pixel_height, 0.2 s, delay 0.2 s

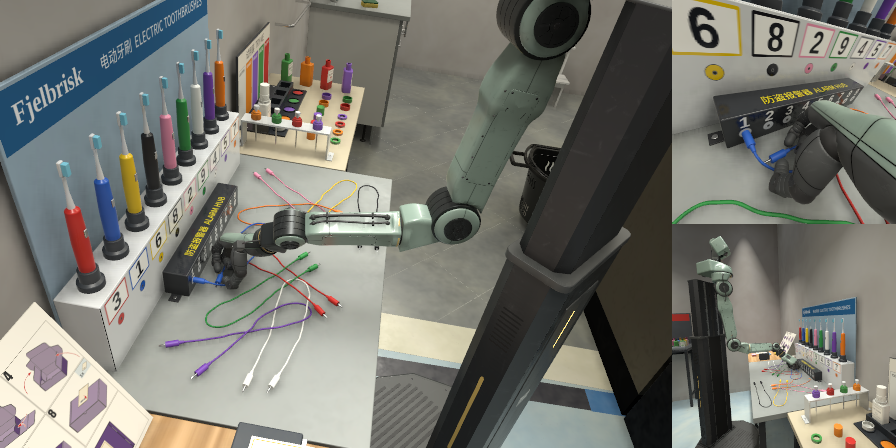R -184 845 858, -33 92 -22, -55 0 84, 14, tips 23 33 128, 23 80 131, 8 52 90, -13 48 80. Base. Camera 844, 7 60 80, 99 -11 0

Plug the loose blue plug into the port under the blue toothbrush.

R221278000500500500491t500505501i501492500m500500500r500500500
